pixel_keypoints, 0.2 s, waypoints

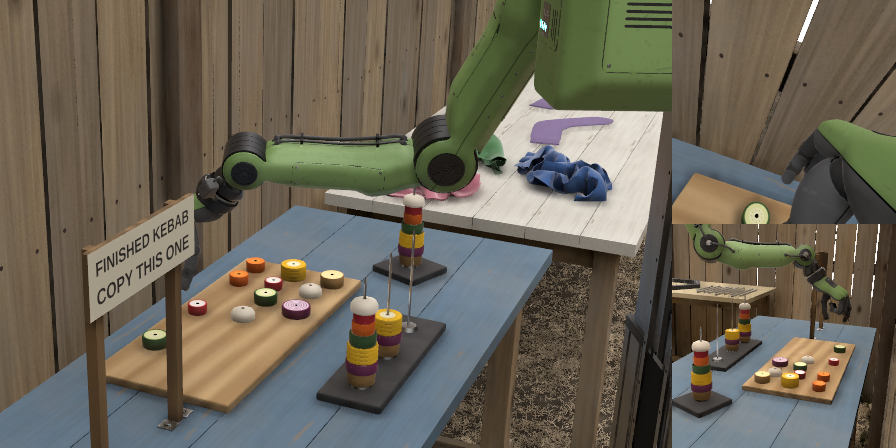R -253 79 1688, -13 98 17, -85 -20 48, 30, tips 15 16 125, 15 78 125, 7 43 74, -10 40 66. Base. Camera 802, 3 -94 -35

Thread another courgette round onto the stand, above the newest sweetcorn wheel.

R330495510335616510308604511t500500500i500500500m500500500r500500500 B500500500
